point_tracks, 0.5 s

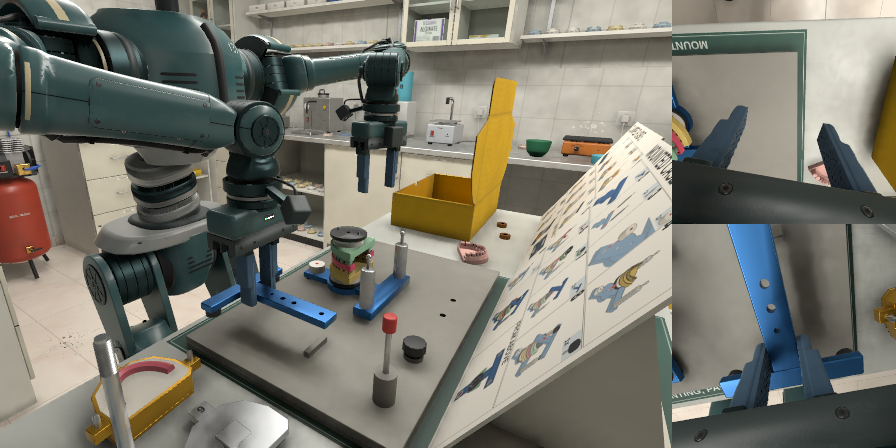R -103 88 497, -2 94 34, -55 27 -79, 25. L 81 -80 746, -2 94 33, 75 -21 63, 67. Base. Camera 317, 2 -94 -33
0: (253.1, 202.1, 0.456)
1: (269.4, 282.3, 0.515)
2: (245.0, 296.3, 0.479)
10: (379.5, 120.3, 0.706)
11: (390.2, 179.8, 0.774)
12: (360.4, 185.8, 0.718)
base: (0.000, 0.000, 0.000)

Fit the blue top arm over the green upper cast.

0: (252.5, 201.7, 0.457)
1: (257.2, 285.1, 0.506)
2: (257.9, 292.6, 0.487)
10: (379.4, 120.3, 0.706)
11: (390.1, 179.7, 0.774)
12: (360.4, 185.7, 0.718)
